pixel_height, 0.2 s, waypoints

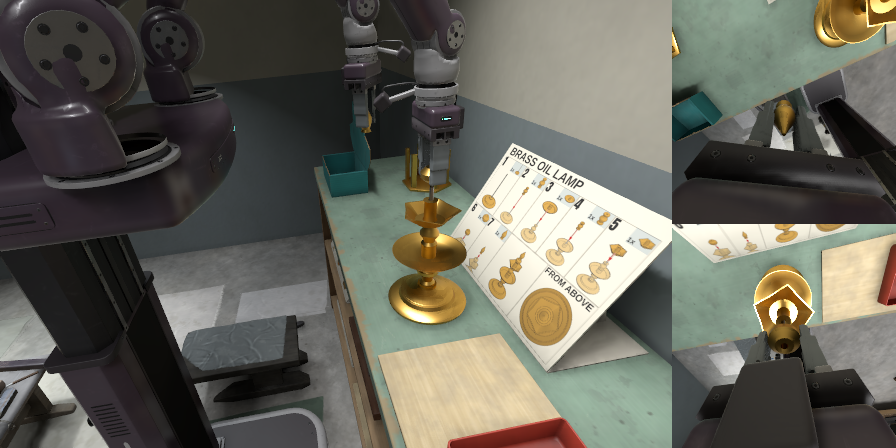R 155 254 622, 1 100 0, 14 0 -99, 43. L 52 201 841, 1 100 0, -46 0 -89, 29. Base. Camera 553, -4 49 87, 100 8 0

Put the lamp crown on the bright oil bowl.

R431174295500500499490 L365119352500500501471 B500500500
